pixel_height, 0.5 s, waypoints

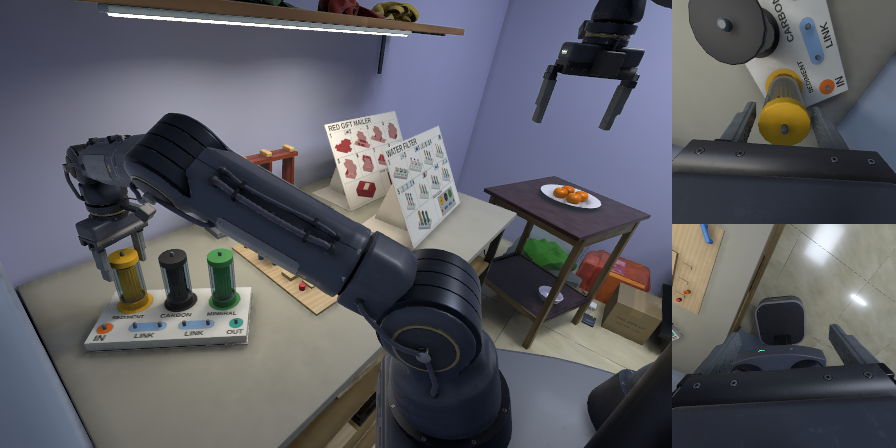R 444 117 642, 0 100 0, 99 0 -12, 110. L -400 471 577, 0 100 -1, -38 -1 -92, 67. Base. Camera 603, 4 50 86, 100 -8 0

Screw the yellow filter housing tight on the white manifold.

R571118486500500500500 L124263134500391500500 B500500500
